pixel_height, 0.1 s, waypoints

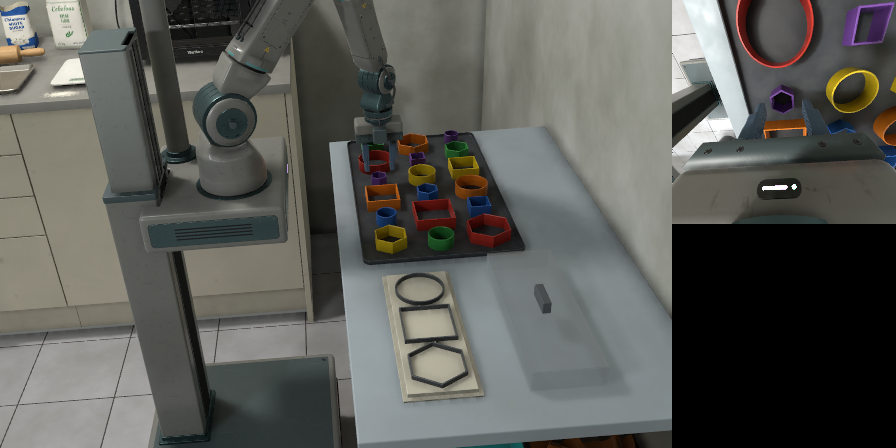R 52 890 1710, 0 100 -1, 100 0 6, 50. Base. Camera 949, -3 52 85, 100 6 0

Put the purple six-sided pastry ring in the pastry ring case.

R378169045500500500500 B500500500
